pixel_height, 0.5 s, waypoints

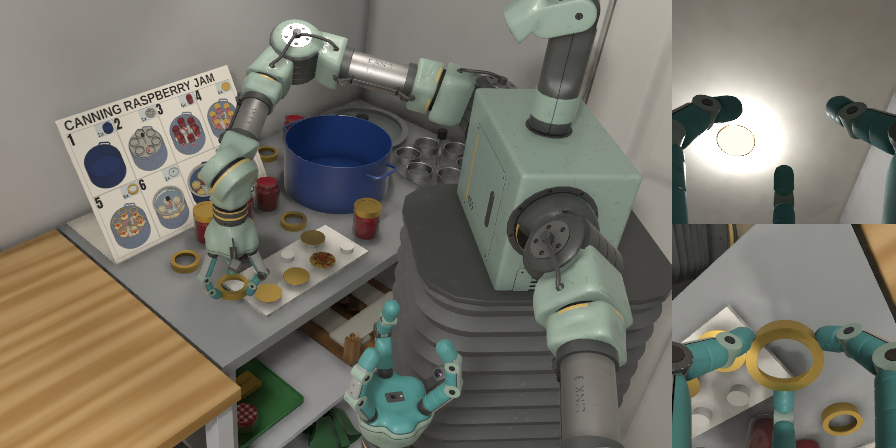R -139 855 986, 0 100 -1, -94 0 33, 52, tips 0 -33 146, 30 17 146, -30 17 146. L 100 533 536, 0 -100 0, -20 0 98, 72, tips 0 44 146, 38 -22 147, -38 -22 147. Base. Camera 926, 3 58 81, 100 -6 0

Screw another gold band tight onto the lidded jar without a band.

R239190154501461500485t500516494i478488491m522488491 L401338394500500500501t500500501i500500500m500500500 B500500500
